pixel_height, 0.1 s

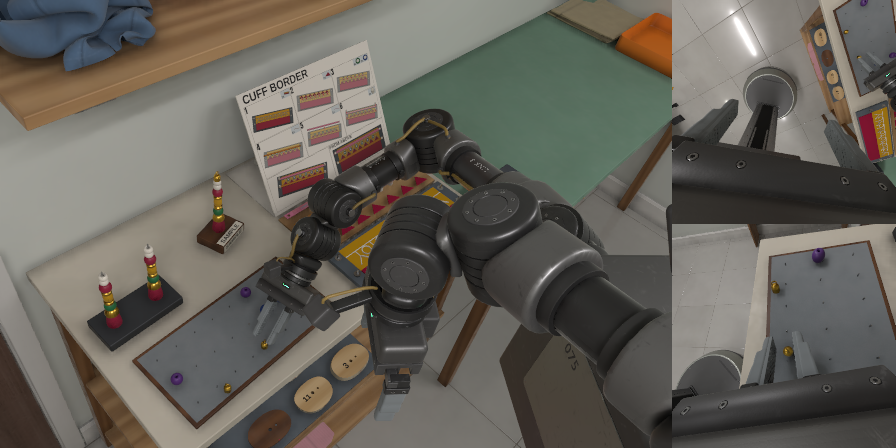R -18 1005 638, -39 71 -59, -84 0 55, 22. L 121 614 360, 0 100 0, -9 0 100, 110. Base. Camera 1060, 9 73 68, 99 -12 0

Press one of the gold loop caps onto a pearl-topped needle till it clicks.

R264338037500500500500 L376362446 B500500500
